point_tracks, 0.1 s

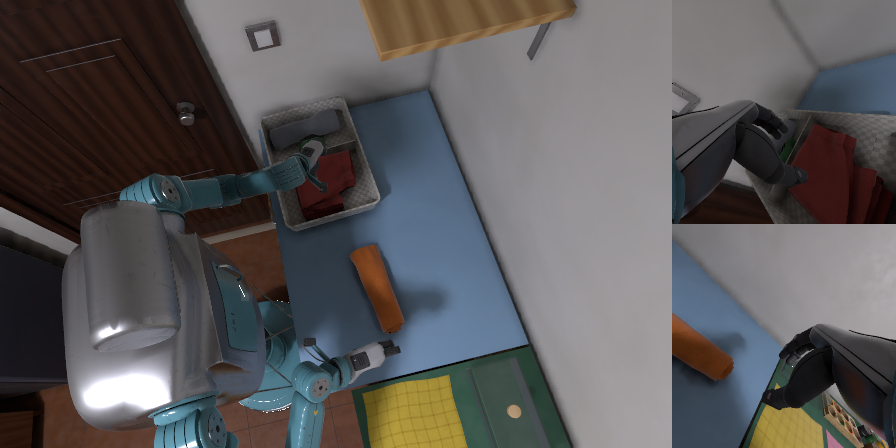R 105 322 1006, 35 25 90, 88 -42 -23, 56, tips 15 11 124, 21 82 125, 4 82 125. L -51 -175 1190, 13 22 97, -25 95 -18, 63, tips 15 -8 125, 21 -86 126, 4 -86 126. Base. Camera 2044, -7 -37 -93
0: (363.0, 354.3, 0.898)
1: (363.4, 357.4, 1.015)
2: (390.7, 346.8, 0.998)
3: (0.015, 0.011, 0.124)
4: (0.021, 0.082, 0.125)
5: (0.004, 0.082, 0.125)
10: (310.1, 147.3, 1.074)
11: (313.9, 176.8, 1.182)
12: (321.3, 150.7, 1.197)
13: (0.015, -0.008, 0.125)
14: (0.021, -0.086, 0.126)
15: (0.004, -0.086, 0.126)
base: (0.000, 0.000, 0.000)

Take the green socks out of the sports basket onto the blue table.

0: (365.5, 357.2, 0.890)
1: (363.4, 361.1, 1.007)
2: (391.4, 350.4, 0.993)
3: (0.015, 0.012, 0.125)
10: (306.4, 131.9, 1.091)
11: (310.8, 163.1, 1.198)
12: (314.9, 137.4, 1.216)
15: (0.004, -0.086, 0.125)
